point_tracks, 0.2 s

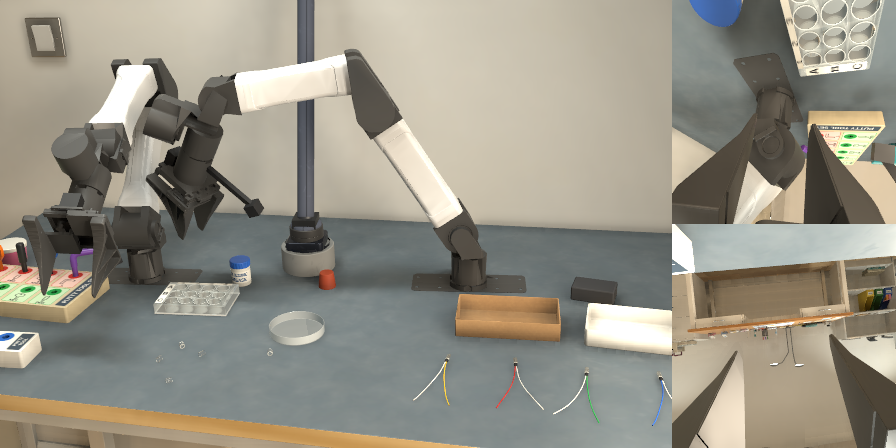R -404 98 1288, -8 80 -60, 100 4 -8, 75. L -251 8 1481, -38 72 59, -57 32 -75, 45. Camera 669, -5 -93 -37
0: (89.0, 224.6, 1.360)
1: (38.8, 286.1, 1.292)
2: (99.6, 289.0, 1.285)
10: (211.3, 176.3, 1.410)
11: (178.2, 233.9, 1.456)
12: (204.4, 221.6, 1.506)

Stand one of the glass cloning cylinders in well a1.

10: (208.4, 173.5, 1.426)
11: (177.5, 233.5, 1.467)
12: (201.6, 220.9, 1.518)
